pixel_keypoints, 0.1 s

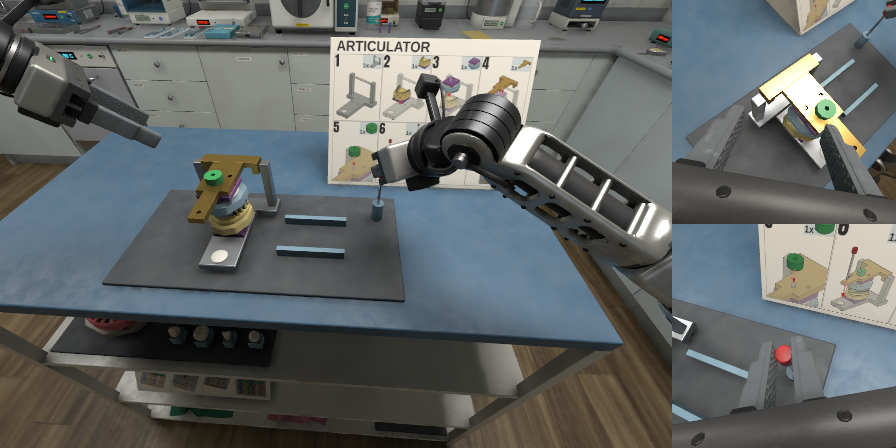R 82 -95 501, -33 0 95, 90 -31 31, 14. L -276 -140 414, 55 25 80, 58 57 -58, 70. Base. Camera 416, 0 -71 -71

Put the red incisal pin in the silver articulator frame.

R589393499542419504551414495 L183271475314367507292335491 B500500500
